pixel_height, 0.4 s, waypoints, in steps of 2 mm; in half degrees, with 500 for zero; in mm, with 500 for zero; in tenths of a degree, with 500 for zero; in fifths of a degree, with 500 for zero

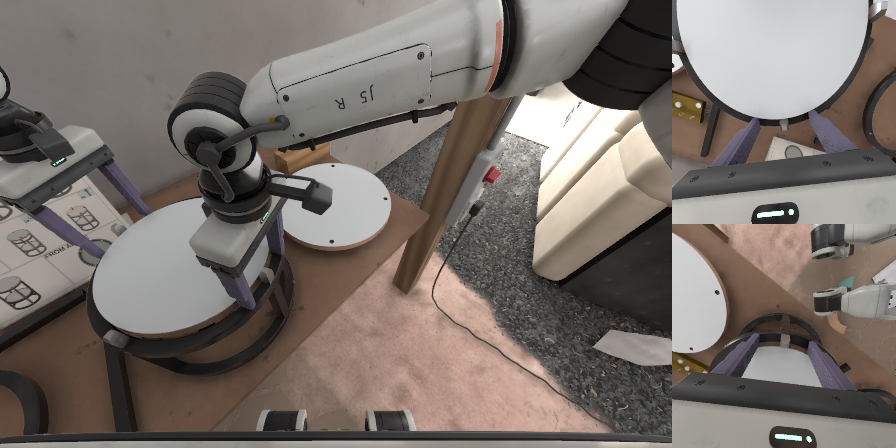R -119 363 203, -10 99 3, -30 0 -96, 90. L -390 358 288, 3 100 -1, -30 0 -95, 91. Base. Head 0 50. Camera 1160, 0 77 64, 100 0 0

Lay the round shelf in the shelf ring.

R256270397502500506499 L127232398498499495499 B500500500 E499500
